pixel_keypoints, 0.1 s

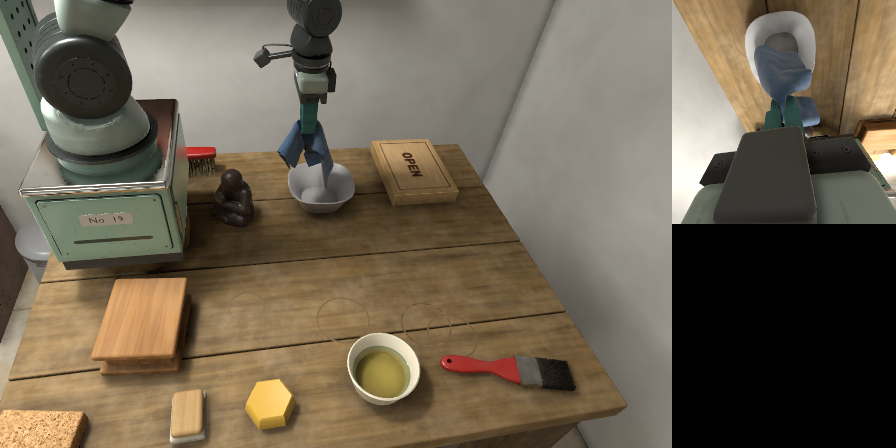R -56 -198 901, -9 71 70, 19 70 -69, 8. Camera 692, 9 -71 -70

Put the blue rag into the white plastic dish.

R474266500470346497472356502
